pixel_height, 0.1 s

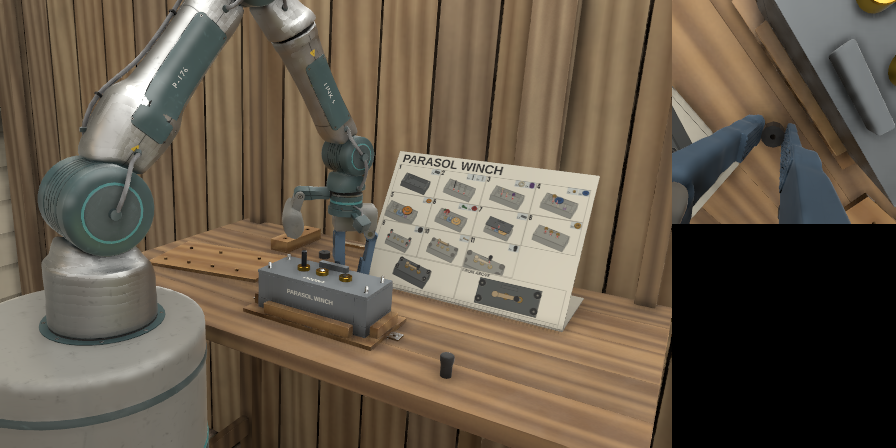R 31 425 1126, 1 100 1, -99 1 -13, 26. Base. Camera 465, 1 27 96, 100 -4 0

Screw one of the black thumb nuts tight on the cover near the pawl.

R335264068499464500493 B500500500
